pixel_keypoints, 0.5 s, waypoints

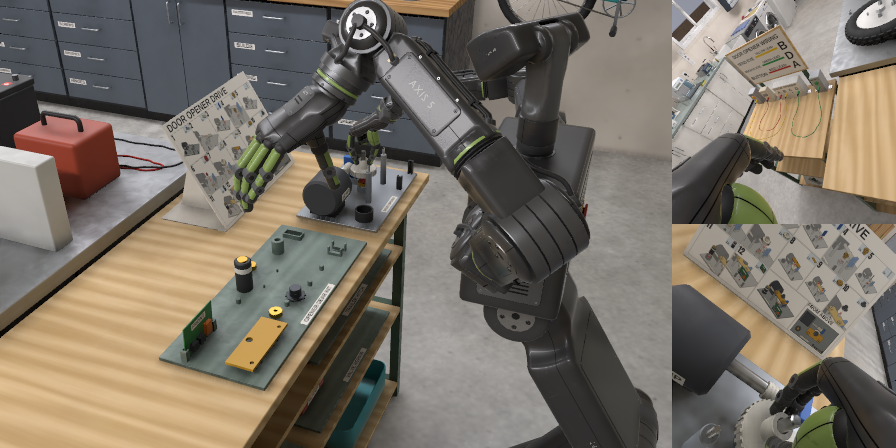R 73 -171 1922, 1 86 51, -92 -18 33, 17, tips 15 30 124, 24 62 125, 6 63 126, -10 43 56, -22 42 51. L -59 -46 924, 1 86 50, 95 -16 25, 96, tips 15 12 123, 21 -106 124, 4 -106 125, -13 -107 122, -28 -104 102. Base. Camera 939, -1 -86 -51

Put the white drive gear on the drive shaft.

R527343502531406503522404500t500505498i500496499m500496499r500499500l501499501 L449312500 B500500500
